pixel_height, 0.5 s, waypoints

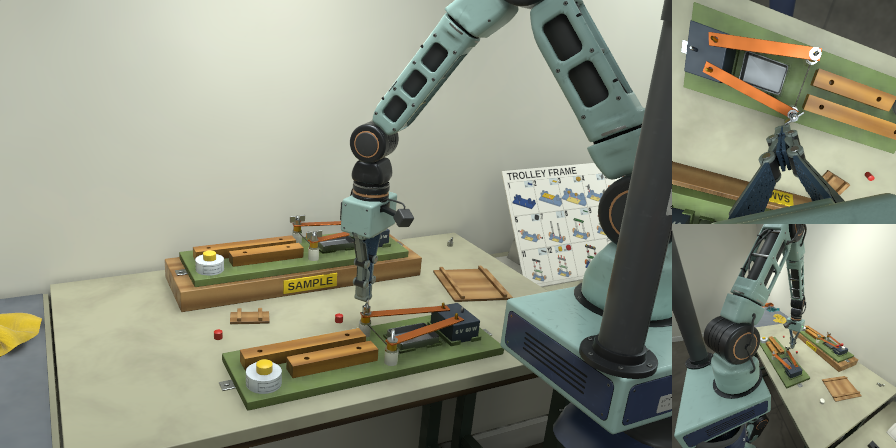R 74 536 1098, -1 100 0, -54 0 -84, 0. Base. Camera 627, 1 35 94, 100 -4 0

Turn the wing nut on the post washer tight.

R380299091500500500500 B500500500
